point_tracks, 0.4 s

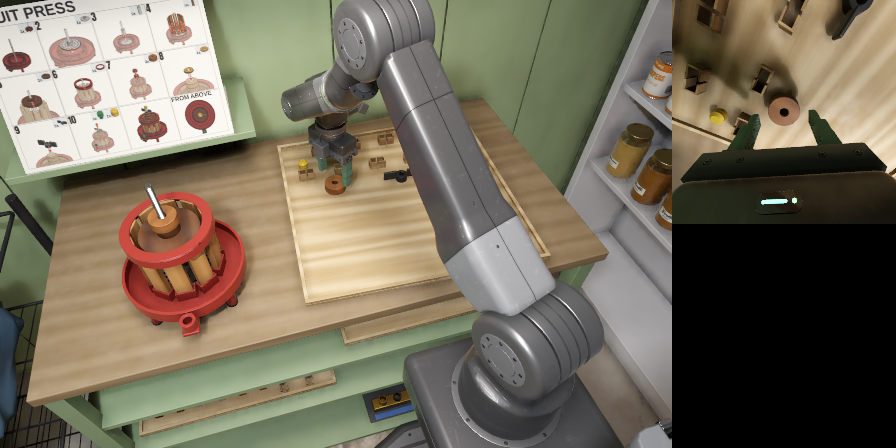R -3 -121 1138, 5 66 75, 71 51 -49, 69. Base. Camera 833, -5 -66 -75
0: (330.8, 131.2, 1.048)
1: (320.5, 163.4, 1.160)
2: (347.1, 180.7, 1.116)
base: (0.000, 0.000, 0.000)

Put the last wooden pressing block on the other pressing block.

0: (330.5, 131.8, 1.050)
1: (320.3, 163.8, 1.162)
2: (346.8, 181.1, 1.118)
